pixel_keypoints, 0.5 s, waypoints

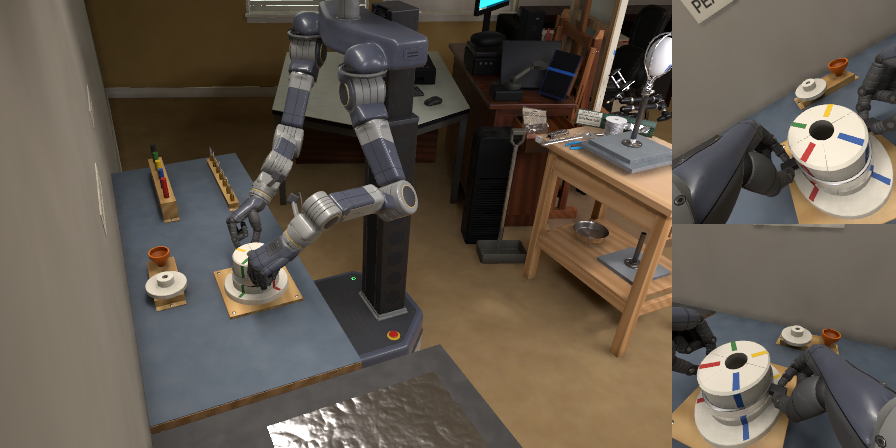R -228 66 1438, 14 99 -1, -93 13 -36, 2, tips 16 34 123, 16 58 125, 7 45 63, -10 43 56, -22 41 51. L -171 136 1324, -15 76 63, 91 -14 38, 2, tips 15 -36 124, 16 -59 125, 7 -45 63, -10 -43 56, -22 -42 51. Base. Camera 885, -1 -85 -53

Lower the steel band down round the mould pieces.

R404469500416536501404539499t500497500i500503500m500500501r500499500l500500500 L430529501433583502421587500t500503500i500497500m500501501r500500500l501500500 B500500500
